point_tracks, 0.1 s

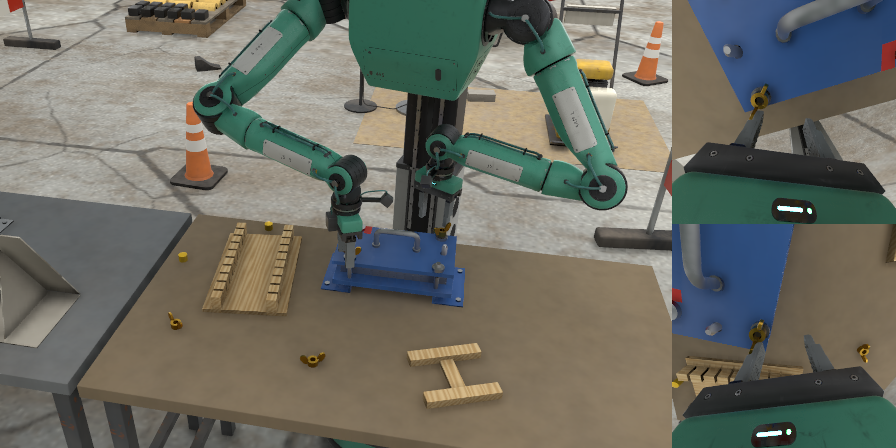R 23 70 1573, 0 85 52, 23 51 -83, 58. L 250 -19 1723, -2 85 53, -78 -35 52, 59. Base. Camera 1879, 1 -85 -53
0: (345.4, 208.8, 1.510)
1: (341.1, 244.3, 1.605)
2: (349.3, 262.7, 1.540)
10: (438.2, 173.9, 1.659)
11: (420.2, 210.5, 1.744)
12: (446.8, 221.1, 1.702)
base: (0.000, 0.000, 0.000)

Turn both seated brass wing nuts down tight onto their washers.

0: (349.9, 203.6, 1.531)
1: (342.5, 238.9, 1.625)
2: (355.9, 256.5, 1.563)
10: (442.5, 178.7, 1.638)
11: (422.9, 216.3, 1.718)
12: (452.3, 225.4, 1.684)
